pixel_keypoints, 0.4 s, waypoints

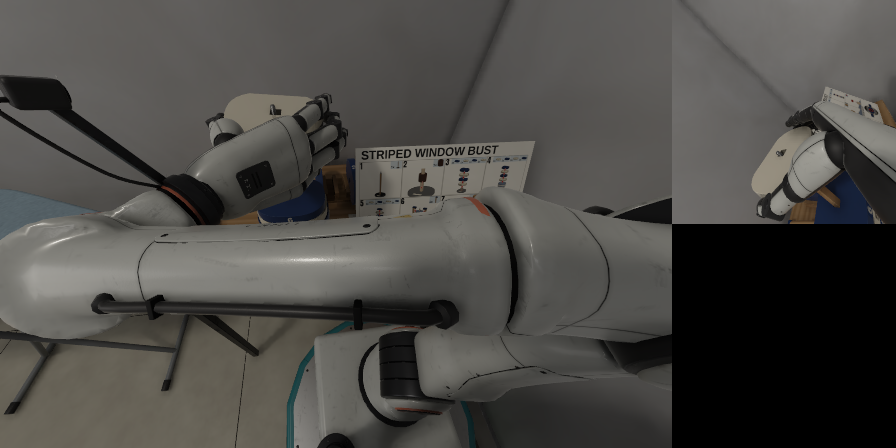R -104 -176 361, -17 -67 72, 98 -17 7, 136, tips 22 -12 175, 31 158 173, 5 158 176, -21 179 160, -45 151 144. Base. Camera 538, 0 -65 -76

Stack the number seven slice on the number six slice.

R427377504387351522478326510t499519503m501479503r499499500l498505497 B500500500
